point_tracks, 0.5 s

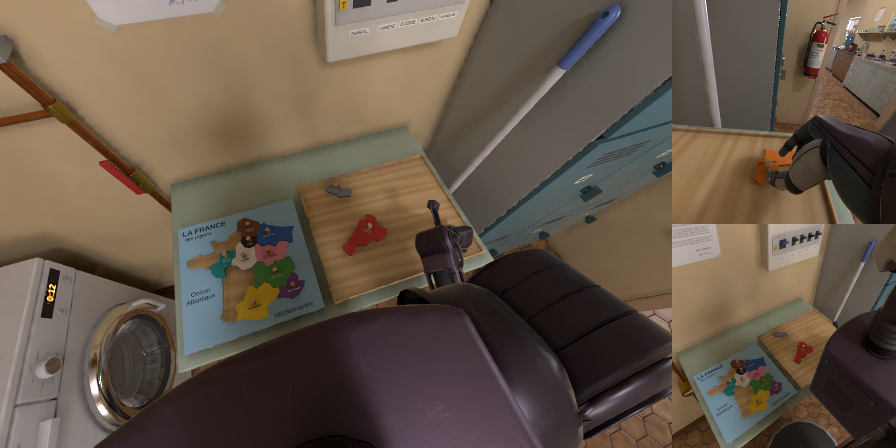R 299 16 669, 2 -8 100, 100 4 -2, 12, tips 12 22 105, 13 57 106, 6 36 62, -8 34 55, -18 33 50. Camera 1545, 0 -45 -89
0: (469.7, 234.7, 0.549)
1: (440.7, 228.7, 0.669)
2: (452.7, 229.1, 0.668)
3: (0.012, 0.022, 0.105)
4: (0.013, 0.057, 0.106)
5: (0.006, 0.036, 0.062)
6: (-0.008, 0.034, 0.055)
7: (-0.018, 0.033, 0.050)

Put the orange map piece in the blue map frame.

0: (469.1, 235.7, 0.556)
1: (440.8, 229.5, 0.676)
2: (452.7, 230.0, 0.675)
4: (0.013, 0.057, 0.105)
